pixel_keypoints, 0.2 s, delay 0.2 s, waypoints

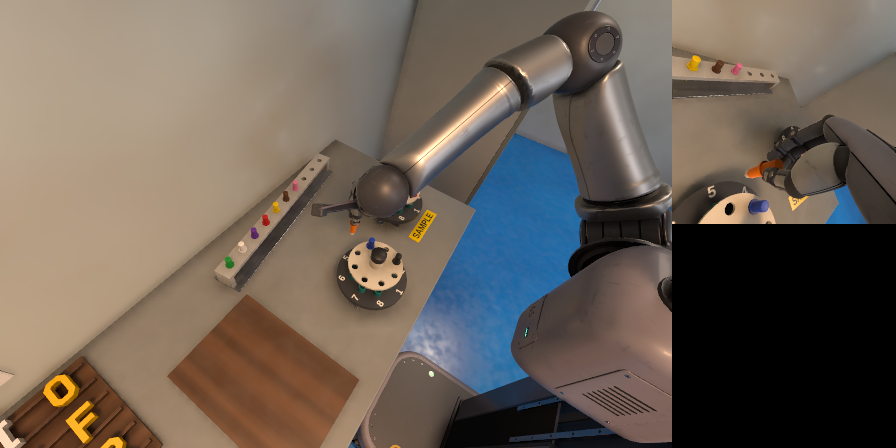R 39 -14 602, -9 61 79, 4 -79 61, 6, tips 13 29 104, 20 47 105, 5 48 105, -8 36 47. Base. Camera 630, 8 -61 -79

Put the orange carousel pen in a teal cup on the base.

R536446471525517478525505472t500507498i499497499m500497499r500499501 B500500500
